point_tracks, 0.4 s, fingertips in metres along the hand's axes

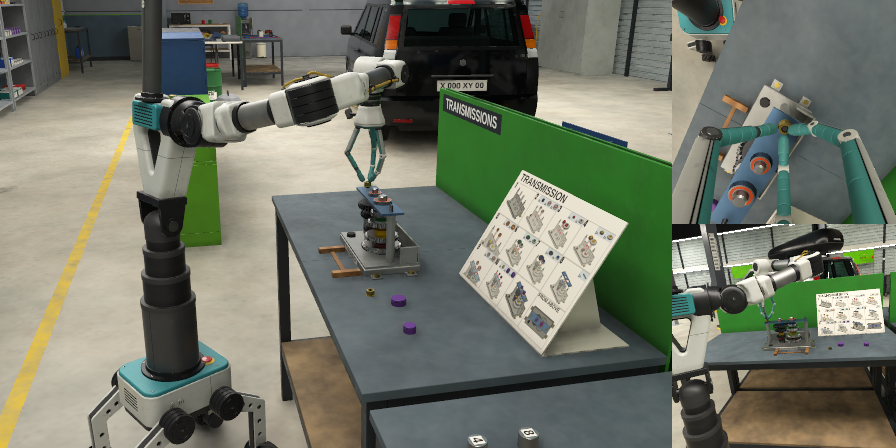R 91 -128 1883, 0 95 32, 98 -7 21, 11, tips 0 -17 198, 11 7 198, -6 3 198. Base. Camera 665, 0 -95 -32
0: (368.3, 134.3, 1.845)
1: (362.2, 177.3, 1.880)
2: (373.1, 176.6, 1.886)
3 thumb: (0.000, -0.017, 0.198)
4 index: (0.011, 0.007, 0.198)
5 middle: (-0.006, 0.003, 0.198)
base: (0.000, 0.000, 0.000)

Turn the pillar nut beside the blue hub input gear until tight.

0: (368.1, 131.5, 1.843)
1: (361.7, 174.6, 1.878)
2: (373.3, 173.9, 1.885)
3 thumb: (0.000, -0.017, 0.199)
4 index: (0.011, 0.006, 0.199)
5 middle: (-0.006, 0.004, 0.199)
